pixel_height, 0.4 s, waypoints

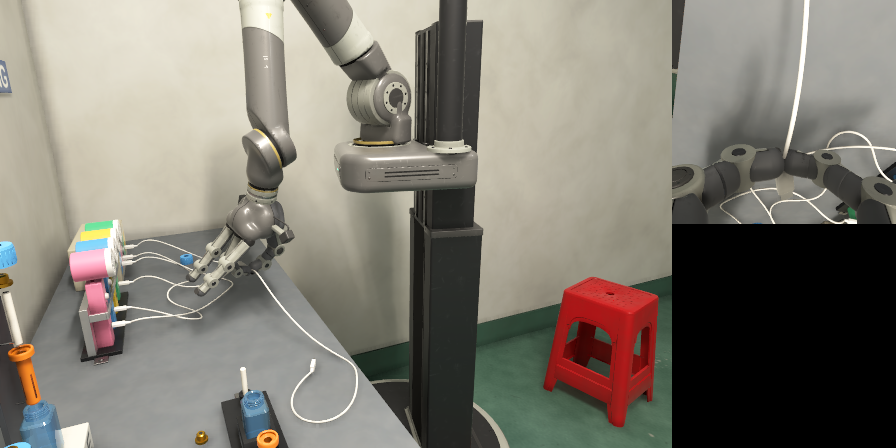R -198 365 913, -25 95 18, -72 -6 -69, 0, tips 0 -12 158, 30 127 155, 0 8 161, -30 113 167. Base. Camera 462, -1 28 96, 100 4 0

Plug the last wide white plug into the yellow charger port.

R212249110501444500501t500507496i500500500m500487492r500502499 B500500500
